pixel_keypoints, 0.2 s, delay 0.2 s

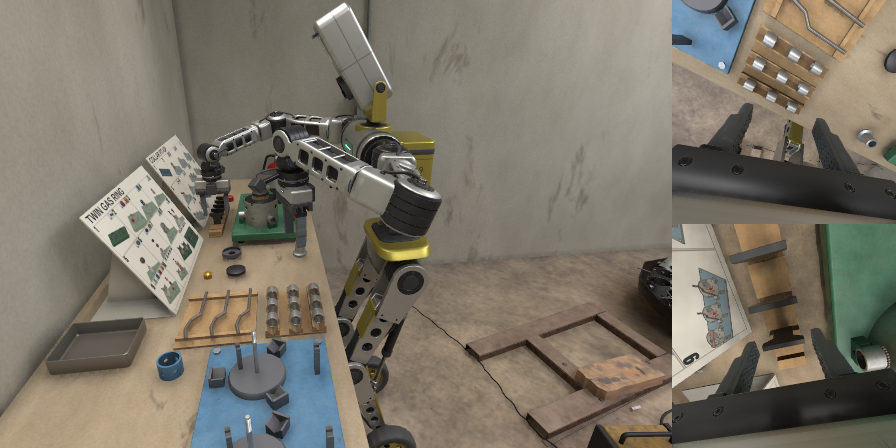R -423 -43 1356, -1 92 40, 99 -5 14, 62. L -93 24 864, -1 92 40, -42 -36 83, 71. Base. Camera 571, 1 -92 -40

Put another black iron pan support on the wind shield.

R376432501374481503386480499 B500500500
